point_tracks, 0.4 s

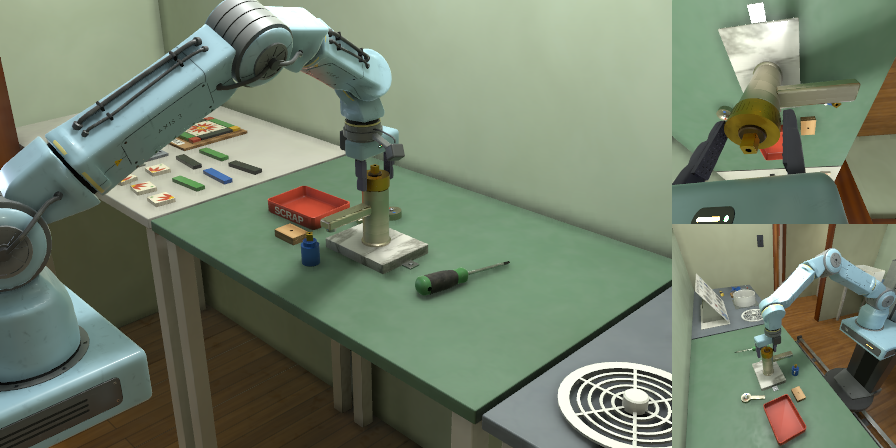R 51 -74 1436, 3 90 42, -68 33 -65, 64. Base. Camera 680, -4 -91 -42
0: (361.7, 118.3, 1.386)
1: (378.0, 175.2, 1.464)
2: (347.5, 189.1, 1.409)
base: (0.000, 0.000, 0.000)

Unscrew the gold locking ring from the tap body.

0: (355.8, 114.7, 1.407)
1: (380.0, 177.1, 1.456)
2: (334.2, 178.3, 1.458)
